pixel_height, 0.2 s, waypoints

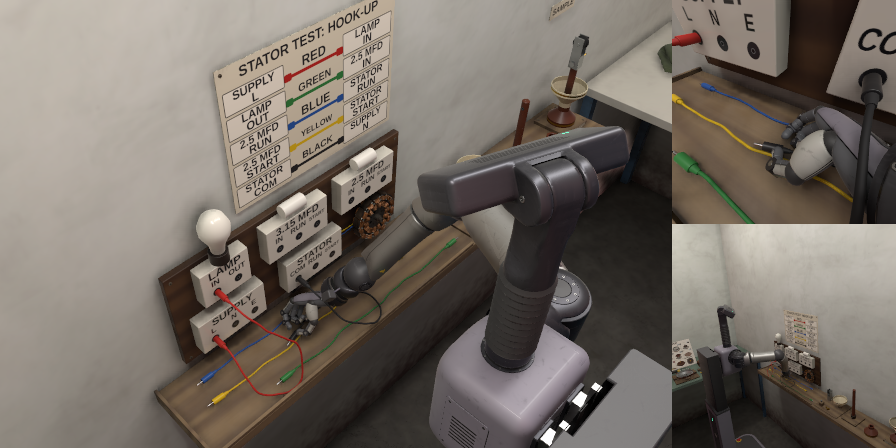R -108 1174 878, -35 73 -59, -77 13 62, 8, tips 15 25 90, 15 54 92, 5 36 62, -8 34 55. Base. Camera 1181, -1 70 72, 100 1 0

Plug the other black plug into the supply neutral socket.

R292334002500500500501t500500500i500500500m500500500r500500500
